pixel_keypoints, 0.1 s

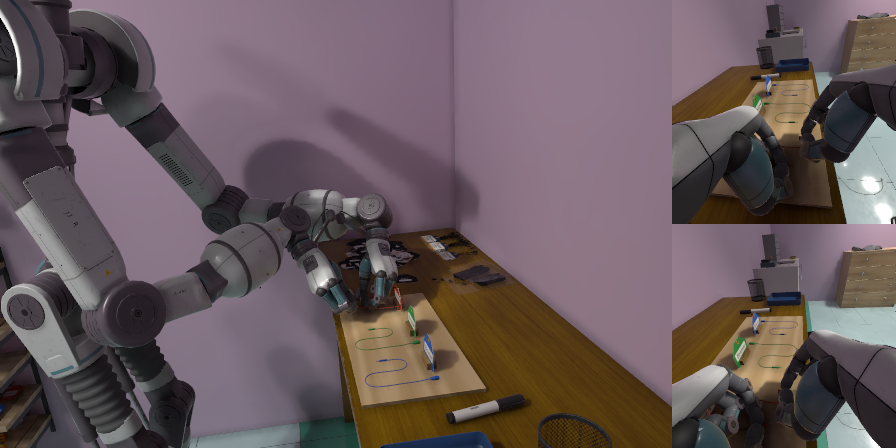R 41 197 1094, 63 74 22, -5 33 -94, 0, tips 24 46 133, 28 67 136, 9 56 79. L 75 202 1145, -29 95 8, -47 -22 85, 0, tips 25 -48 133, 28 -65 136, 9 -56 78. Base. Camera 535, -8 -96 -28

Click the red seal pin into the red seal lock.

R482564520513615519513621519t500504498i500495498m500500500 L545553494527619498531624497t500497499i501504498m500500500 B500500500
